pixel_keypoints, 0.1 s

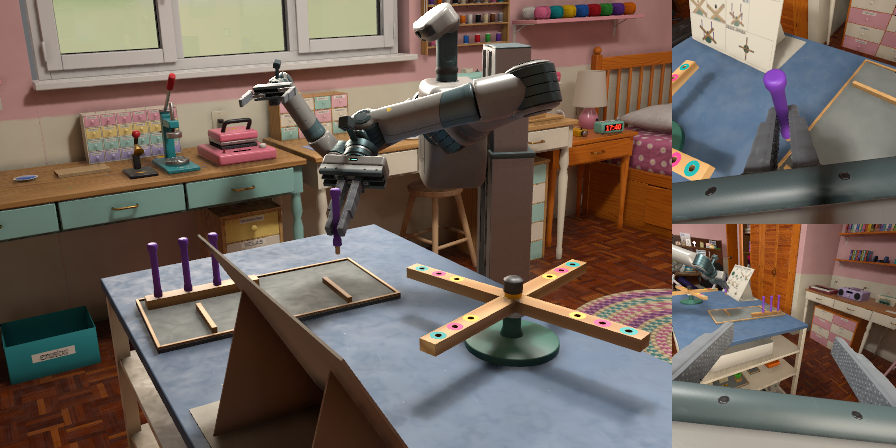R -234 -393 2185, -16 39 -91, -98 4 19, 128. L 0 7 1282, -26 78 -56, -94 -7 34, 13. Base. Camera 548, -4 -96 -29

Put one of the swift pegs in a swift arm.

R435303500449313500404318500 L541430489531503482541504487 B500500500
